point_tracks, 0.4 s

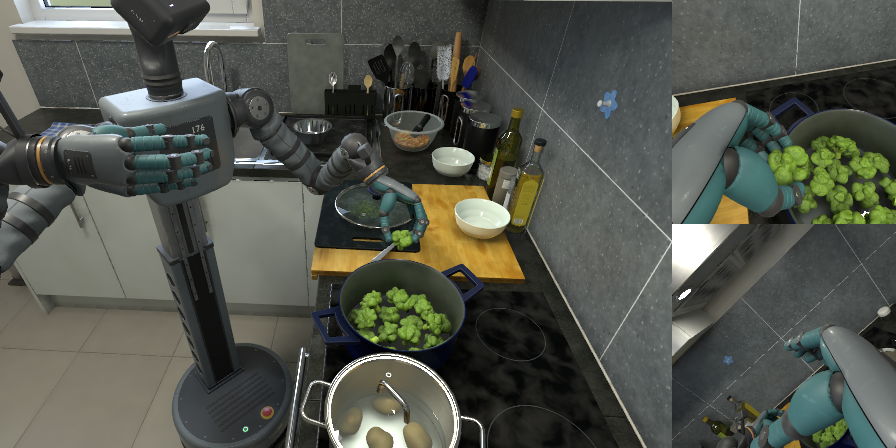R -212 -116 549, 69 -32 65, 73 31 -61, 96, tips 15 -12 123, 21 106 124, 4 106 125, -13 107 122, -28 104 102. L 144 27 882, 0 100 0, -100 0 3, 39, tips 15 -18 124, 21 -72 125, 4 -72 125, -12 -66 122, -28 -90 109. Camera 722, 0 -81 -59
0: (79.0, 155.7, 0.471)
1: (157.1, 128.8, 0.585)
2: (199.5, 144.8, 0.514)
3: (0.015, -0.012, 0.123)
4: (0.021, 0.106, 0.124)
5: (0.004, 0.106, 0.125)
6: (-0.013, 0.107, 0.122)
7: (-0.028, 0.104, 0.102)
10: (402.1, 179.8, 0.882)
11: (388.2, 235.5, 0.883)
12: (415.6, 235.6, 0.881)
13: (0.015, -0.018, 0.124)
14: (0.021, -0.072, 0.125)
15: (0.004, -0.072, 0.125)
16: (-0.012, -0.066, 0.122)
17: (-0.028, -0.090, 0.109)

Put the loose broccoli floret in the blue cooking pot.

0: (79.0, 155.5, 0.472)
1: (157.1, 128.7, 0.585)
2: (199.5, 144.6, 0.514)
10: (401.1, 182.8, 0.871)
11: (388.2, 238.7, 0.873)
12: (409.2, 239.6, 0.870)
13: (0.016, -0.032, 0.121)
14: (0.020, -0.063, 0.124)
15: (0.004, -0.067, 0.124)
16: (-0.012, -0.067, 0.122)
